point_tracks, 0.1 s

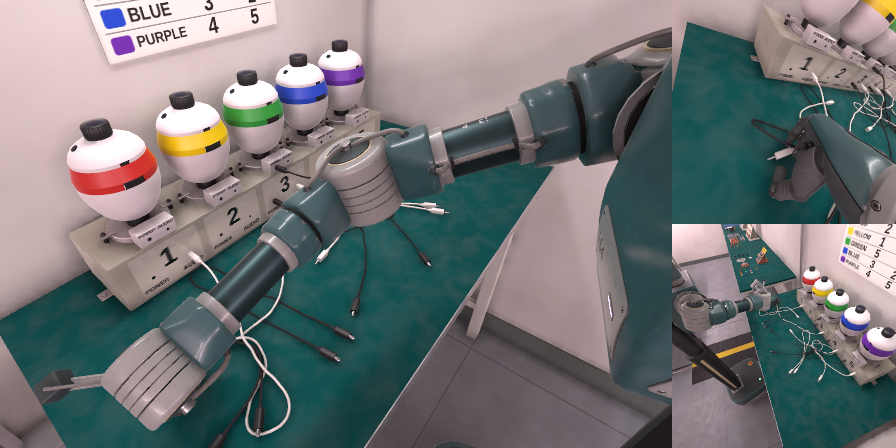R -235 241 553, -12 79 60, -20 -61 77, 20, tips 17 22 106, 17 69 108, 6 44 74, -10 40 66, -22 39 60. Base. Camera 538, -3 -78 -62
0: (166.7, 334.5, 0.481)
1: (177.2, 396.1, 0.538)
2: (180.5, 371.3, 0.568)
3: (0.017, 0.022, 0.106)
4: (0.017, 0.069, 0.108)
5: (0.006, 0.044, 0.074)
6: (-0.010, 0.040, 0.066)
7: (-0.022, 0.039, 0.060)
base: (0.000, 0.000, 0.000)

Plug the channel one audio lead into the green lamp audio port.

0: (166.1, 333.1, 0.480)
1: (177.0, 394.0, 0.538)
2: (180.1, 371.1, 0.566)
3: (0.017, 0.024, 0.106)
4: (0.017, 0.068, 0.108)
7: (-0.021, 0.039, 0.060)
